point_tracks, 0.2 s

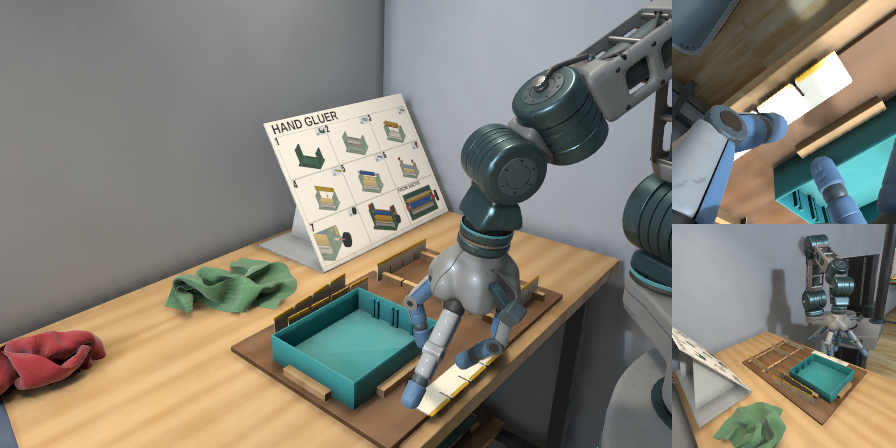R 155 165 725, -9 88 47, -80 -34 49, 36, tips 0 -10 158, 124 0 138, 0 45 157, -124 0 138. Camera 497, -2 -92 -38
0: (474.5, 273.1, 0.669)
1: (476.0, 361.5, 0.711)
2: (436.2, 341.8, 0.738)
3: (0.000, -0.010, 0.158)
4: (0.124, 0.000, 0.138)
5: (0.000, 0.045, 0.157)
6: (-0.124, 0.000, 0.138)

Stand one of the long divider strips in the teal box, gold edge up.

0: (478.3, 283.5, 0.669)
1: (474.8, 371.1, 0.713)
2: (438.0, 347.8, 0.743)
